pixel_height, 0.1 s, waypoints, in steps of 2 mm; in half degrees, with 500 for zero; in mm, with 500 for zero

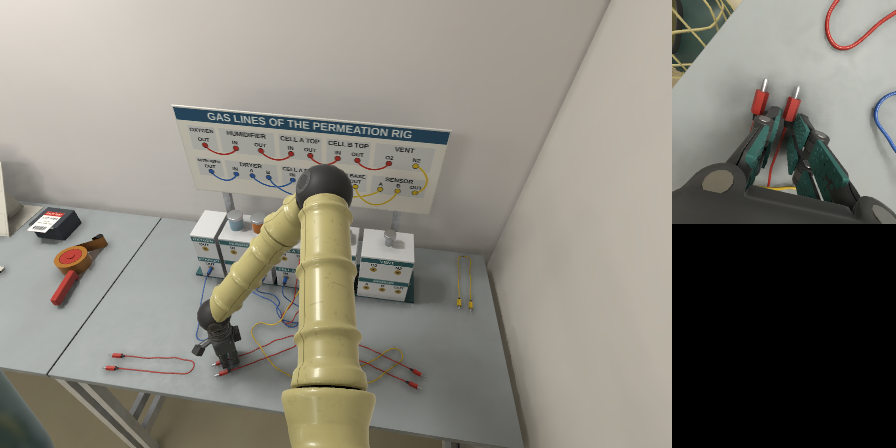R -298 1076 550, 0 100 0, -40 0 92, 20. Camera 1945, 2 68 73, 100 -3 0

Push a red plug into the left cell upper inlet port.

R228356433501501500480
